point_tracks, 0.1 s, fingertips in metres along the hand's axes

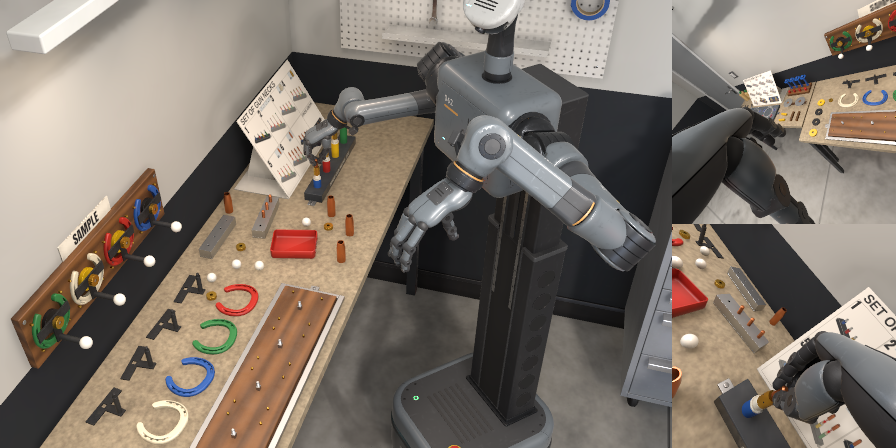R -58 -199 2375, -2 76 65, -99 5 -9, 0, tips 16 41 123, 24 57 125, 6 50 123, -14 43 56. L 159 36 1366, 3 78 63, 90 -30 33, 96, tips 17 13 122, 29 -106 123, 6 -107 125, -18 -107 121. Base. Camera 2318, -3 -78 -63
0: (316.5, 126.8, 2.297)
1: (319.7, 159.0, 2.376)
2: (313.3, 159.3, 2.375)
3 thumb: (0.016, 0.041, 0.123)
4 index: (0.024, 0.057, 0.125)
5 middle: (0.006, 0.050, 0.123)
6 ring: (-0.014, 0.043, 0.056)
10: (426.8, 189.0, 1.291)
11: (451.4, 233.4, 1.385)
12: (395.7, 253.3, 1.347)
13 thumb: (0.017, 0.013, 0.122)
14 index: (0.029, -0.106, 0.123)
15 middle: (0.006, -0.107, 0.125)
16 ring: (-0.018, -0.107, 0.121)
base: (0.000, 0.000, 0.000)

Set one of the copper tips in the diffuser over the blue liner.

0: (315.2, 126.4, 2.298)
1: (319.4, 159.3, 2.374)
2: (313.0, 158.7, 2.377)
3 thumb: (0.020, 0.057, 0.116)
4 index: (0.023, 0.043, 0.120)
5 middle: (0.006, 0.047, 0.121)
6 ring: (-0.013, 0.042, 0.057)
10: (426.6, 189.0, 1.291)
11: (451.1, 233.3, 1.385)
12: (395.5, 253.3, 1.347)
